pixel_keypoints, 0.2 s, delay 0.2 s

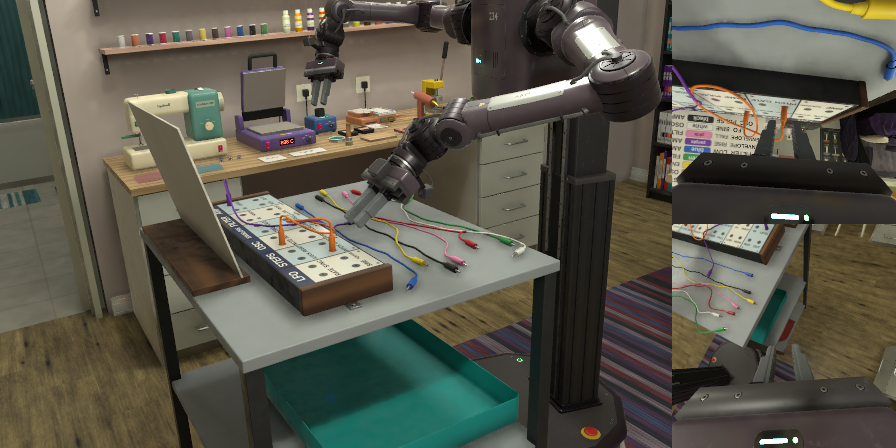R -49 -355 1859, -16 97 -20, -83 -2 55, 22. L 38 -11 1204, -67 73 -15, 48 28 -83, 23. Base. Camera 491, -6 -94 -33

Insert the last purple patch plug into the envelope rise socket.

R489259500488314500476316500 L573383503541462513529453512
